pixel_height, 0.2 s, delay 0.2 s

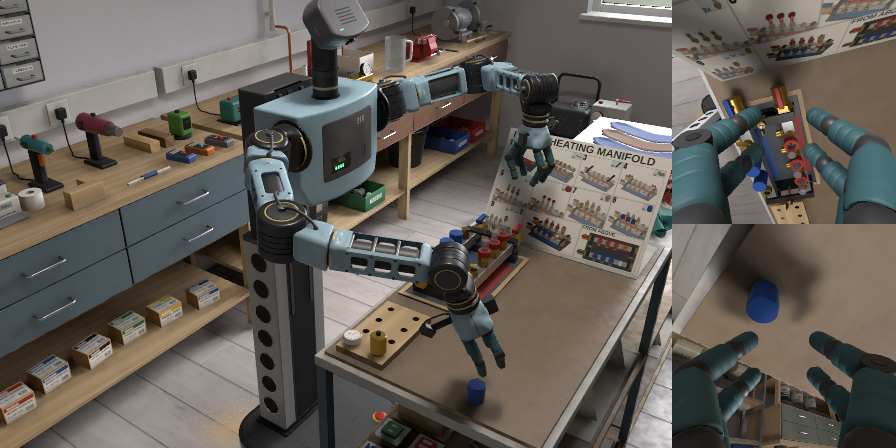R 261 795 992, 37 93 8, -17 -2 99, 43, tips 19 -30 131, 19 29 131, -19 30 131, -19 -30 131. L 461 658 1514, 0 100 0, 62 0 -78, 37, tips 19 27 131, 19 -27 131, -19 -26 131, -19 27 131. Base. Camera 889, -1 46 89, 100 2 0

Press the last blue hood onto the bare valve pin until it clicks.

R485365087498503500501t500500500i500500500m500500500r500500500 L528175231500500500500i500500500m500500500r500500500 B500500500
